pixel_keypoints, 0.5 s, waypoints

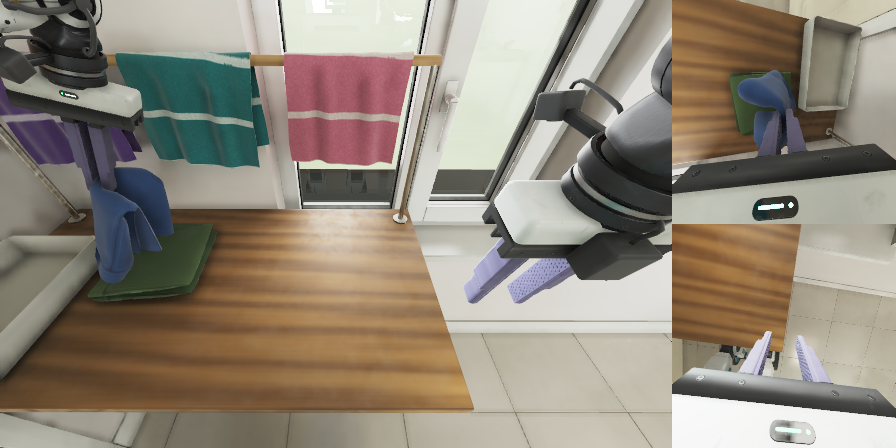R 201 84 318, 0 62 79, 100 0 0, 46. L -400 -70 433, -33 74 58, -92 -13 -37, 9. Base. Head 0 42. Camera 467, 0 -74 -67

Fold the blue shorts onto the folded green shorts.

R726515500 L235332525247430533263435524 B500500500 E499500
